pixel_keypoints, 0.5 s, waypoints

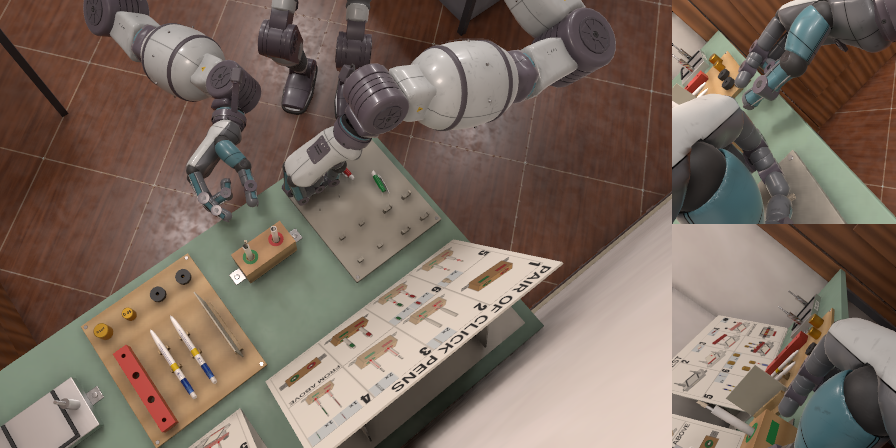R -177 -33 1061, 53 81 -24, -84 50 -19, 17, tips 21 32 154, 23 84 155, 9 54 93. L -38 -61 1112, 6 45 89, 89 -43 16, 0, tips 24 -48 133, 28 -66 135, 9 -55 85. Base. Camera 1838, 0 -34 -94

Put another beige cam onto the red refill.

R369392500409464500393477501t500501499i499500500m500500500 L464376517484446498474452498t500497499i500502499m500500499 B500500500
